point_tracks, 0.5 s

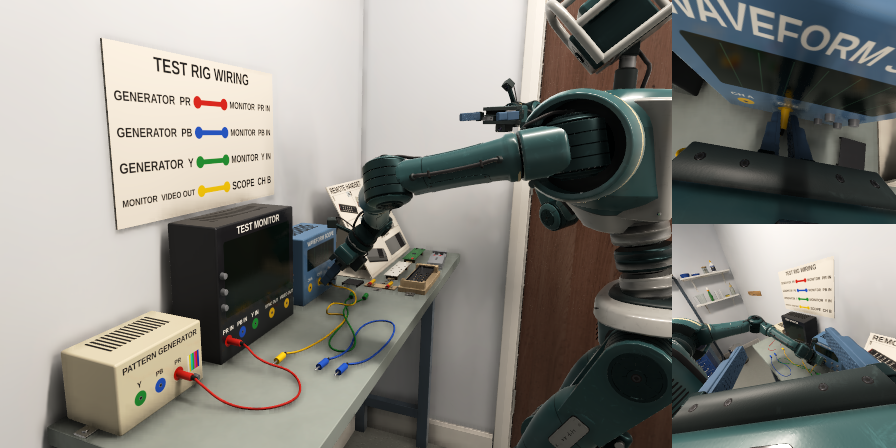R 384 -283 1257, -83 17 -54, -56 -17 81, 110. L -22 142 1239, -58 71 39, 40 -17 90, 11. Base. Camera 427, 1 -98 -19
0: (509.2, 113.8, 1.321)
1: (501.3, 115.4, 1.204)
2: (461.4, 116.2, 1.310)
10: (354.0, 245.8, 1.193)
11: (328.8, 276.2, 1.253)
12: (323.9, 279.4, 1.225)
base: (0.000, 0.000, 0.000)

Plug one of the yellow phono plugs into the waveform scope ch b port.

0: (508.0, 114.2, 1.323)
1: (500.0, 115.9, 1.206)
2: (460.3, 116.7, 1.312)
10: (345.6, 245.9, 1.200)
11: (319.1, 275.5, 1.257)
12: (315.8, 277.6, 1.239)
